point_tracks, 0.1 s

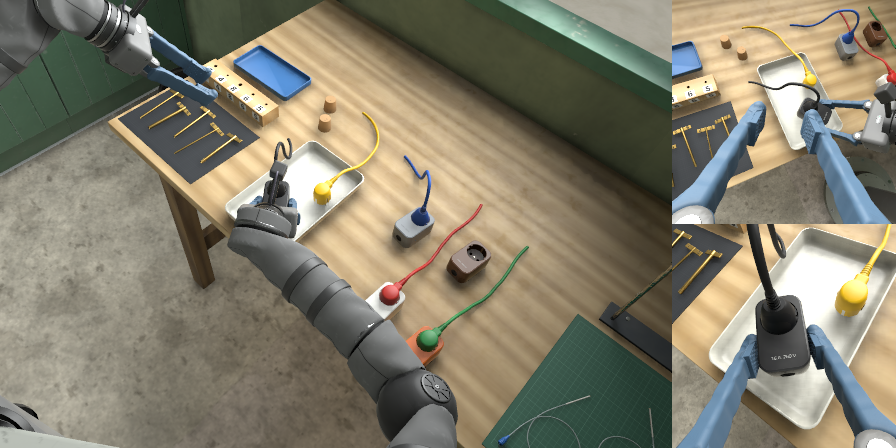R -120 -34 1042, -2 -21 98, 100 7 4, 48. L -224 -233 888, 59 28 76, 30 80 -52, 40. Camera 1713, 6 -56 -82
0: (267.8, 217.7, 0.925)
1: (256.7, 204.2, 1.041)
2: (291.5, 206.8, 1.043)
10: (139.0, 46.0, 0.797)
11: (204.4, 96.0, 0.872)
12: (198.5, 72.2, 0.904)

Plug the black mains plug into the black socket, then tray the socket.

0: (268.0, 219.1, 0.927)
1: (259.4, 205.6, 1.044)
2: (289.2, 207.9, 1.046)
10: (139.0, 45.9, 0.797)
11: (204.4, 95.9, 0.872)
12: (198.5, 72.2, 0.904)
